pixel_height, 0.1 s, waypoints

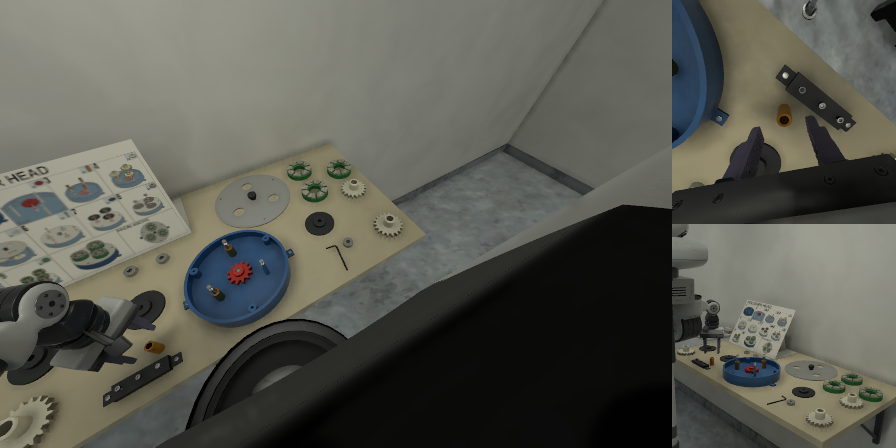R -418 528 93, 0 100 0, -13 0 -99, 52. Base. Camera 603, 0 79 61, 100 0 0

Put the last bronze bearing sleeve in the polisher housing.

R149345036500500499500 B500500500
